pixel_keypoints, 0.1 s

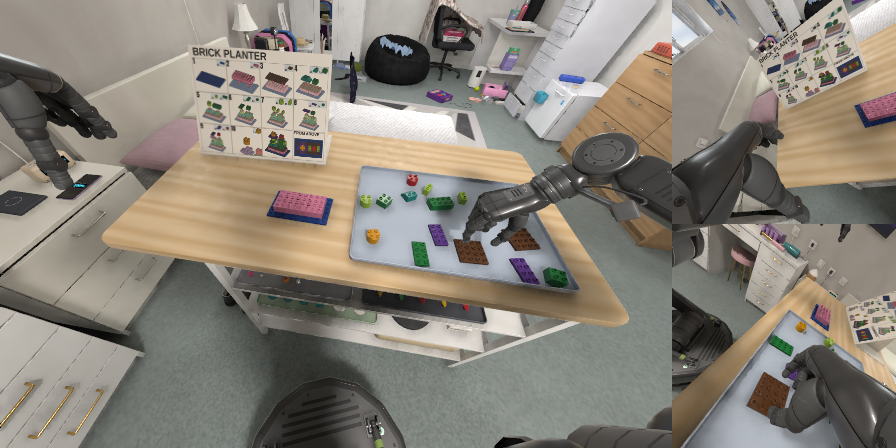R 322 36 497, -4 72 70, -99 -10 4, 30, tips 15 16 124, 15 77 125, 7 44 75, -10 40 66, -21 40 59. L -343 -98 307, -3 64 77, 20 76 -62, 96, tips 15 12 123, 21 -106 124, 4 -106 125, -13 -107 122, -28 -104 102. Base. Head -11 40. Camera 448, 3 -64 -77

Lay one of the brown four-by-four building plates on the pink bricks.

R674458499t500500500i500500500m500500500r500500499l500500500 L149226501227431501269360500 B500500500 E501500
